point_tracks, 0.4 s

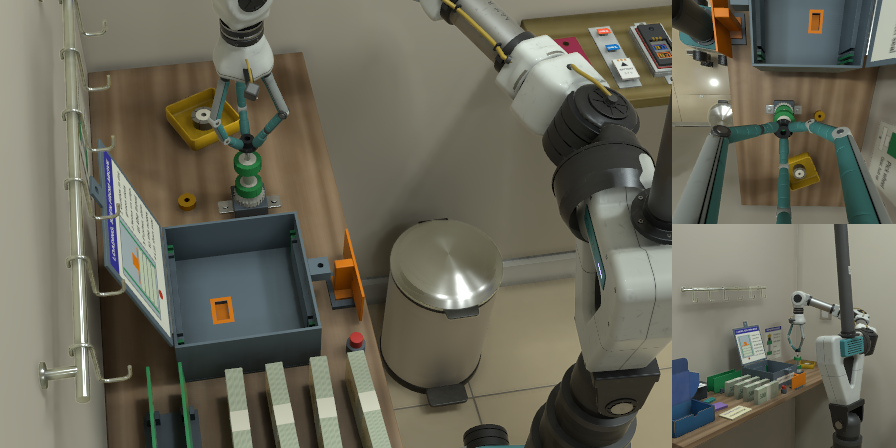R -136 -131 1562, -4 64 77, -95 -26 17, 16, tips 0 -15 199, 12 7 199, -12 7 199. Base. Camera 1276, 4 -64 -77
0: (243.1, 78.1, 1.470)
1: (256.6, 140.0, 1.559)
2: (234.6, 134.2, 1.565)
3: (0.000, -0.015, 0.199)
4: (0.012, 0.007, 0.199)
5: (-0.012, 0.007, 0.199)
base: (0.000, 0.000, 0.000)

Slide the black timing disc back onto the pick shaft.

0: (243.0, 85.0, 1.480)
1: (252.1, 144.9, 1.570)
2: (239.1, 141.4, 1.574)
3: (0.000, -0.006, 0.196)
4: (0.000, 0.000, 0.195)
5: (0.001, 0.000, 0.194)
